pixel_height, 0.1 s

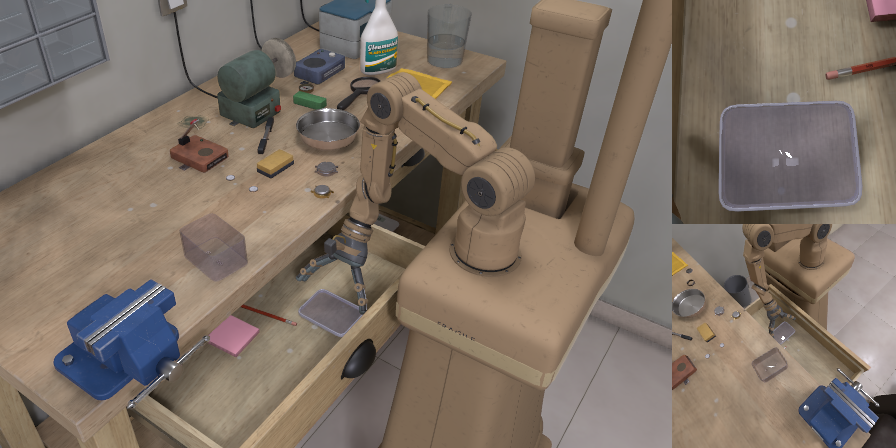R -15 944 949, -37 81 -46, -81 -3 59, 106, tips 0 -75 115, 10 74 116, -10 74 117. Camera 1007, 0 63 78, 100 1 0

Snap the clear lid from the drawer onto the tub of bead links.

R330295056500500500500i500500500m500500500
